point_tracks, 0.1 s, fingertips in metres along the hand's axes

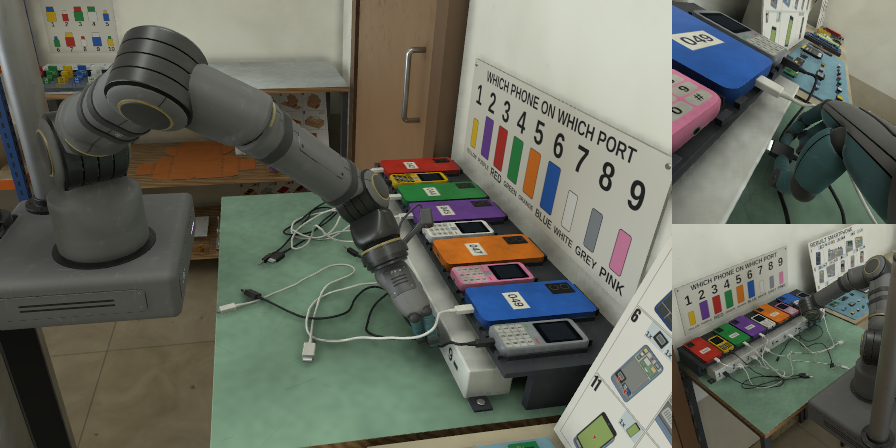R 128 158 750, 36 82 45, 13 43 -89, 3, tips 11 28 90, 16 50 93, 6 37 54. Base. Camera 502, 1 -89 -46
0: (401.7, 269.5, 0.696)
1: (425.8, 332.7, 0.760)
2: (430.6, 343.3, 0.740)
3 thumb: (0.011, 0.028, 0.090)
4 index: (0.016, 0.050, 0.093)
5 middle: (0.006, 0.037, 0.054)
base: (0.000, 0.000, 0.000)

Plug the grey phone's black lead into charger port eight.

0: (402.8, 269.1, 0.697)
1: (426.1, 330.7, 0.764)
2: (432.6, 344.5, 0.737)
3 thumb: (0.015, 0.022, 0.091)
4 index: (0.014, 0.057, 0.091)
5 middle: (0.006, 0.036, 0.059)
